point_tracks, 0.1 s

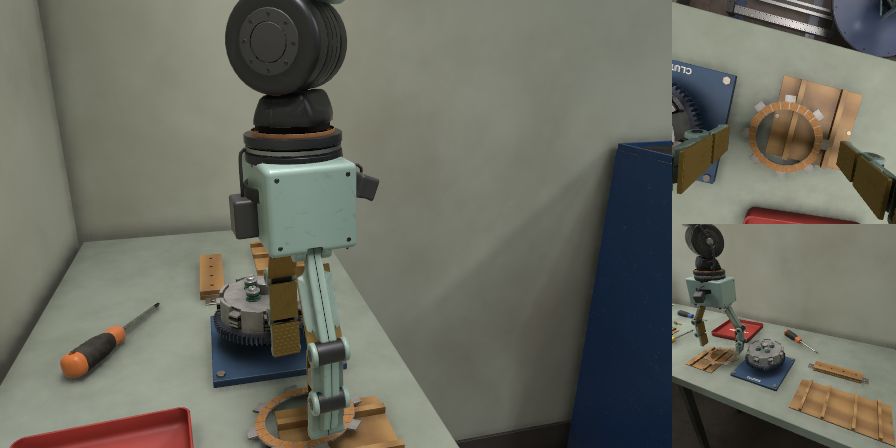R -35 164 568, 2 95 31, 34 29 -90, 138. Base. Camera 395, 0 -95 -32
0: (298.0, 273.1, 0.530)
1: (283.9, 340.8, 0.638)
2: (326.3, 423.3, 0.497)
base: (0.000, 0.000, 0.000)

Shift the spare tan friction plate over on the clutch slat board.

0: (291.0, 289.2, 0.539)
1: (284.3, 357.0, 0.645)
2: (326.0, 436.7, 0.501)
